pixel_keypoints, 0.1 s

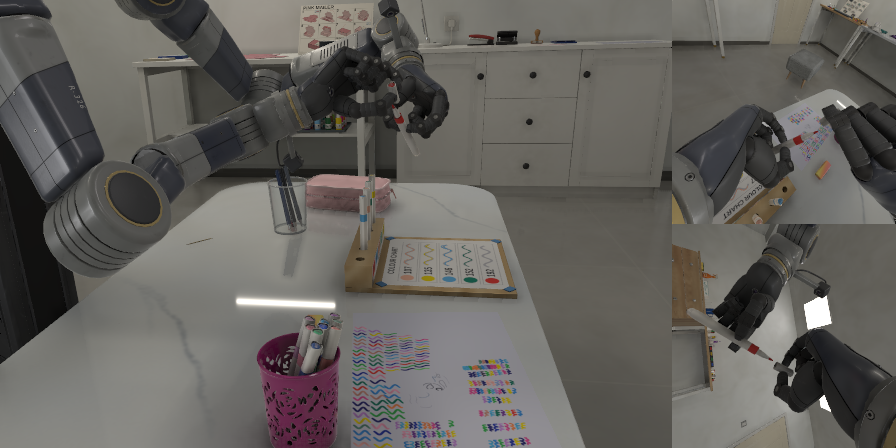R 90 -186 796, 91 16 -39, 33 -86 40, 1, tips 17 34 107, 19 55 109, 6 45 62, -10 43 56, -22 41 51. L 103 -136 868, -45 82 -36, -85 -27 46, 1, tips 17 -34 107, 20 -55 108, 7 -45 62, -10 -43 56, -22 -41 51. Base. Camera 404, -3 -94 -33

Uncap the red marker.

R487291500561306501566292499t501506497i501493496m500500500r500500500l501500501 L597280500561363499571367501t501494498i501507495m500500500r500500500l500500501
